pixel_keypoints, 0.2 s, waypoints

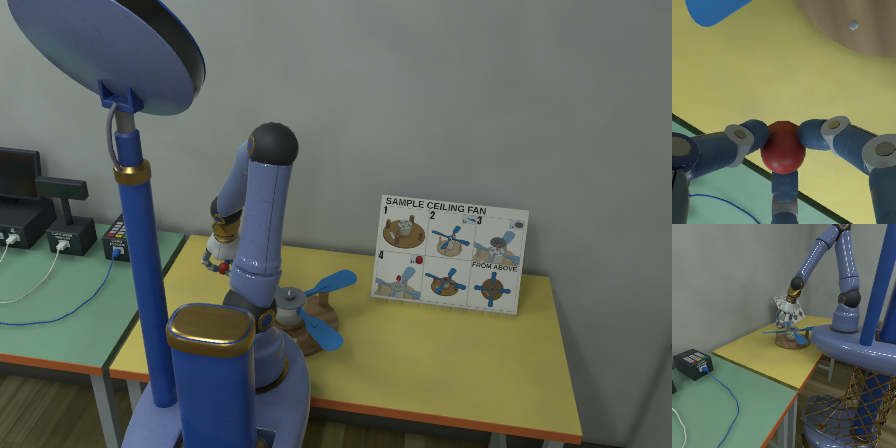R -295 113 1713, -16 59 79, -31 73 -60, 23, tips 0 -20 146, 16 9 146, -18 11 146. Base. Camera 1210, 4 -84 -54

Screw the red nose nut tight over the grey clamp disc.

R409521503412553501409567506t500513494i483491491m516489492 B500500500
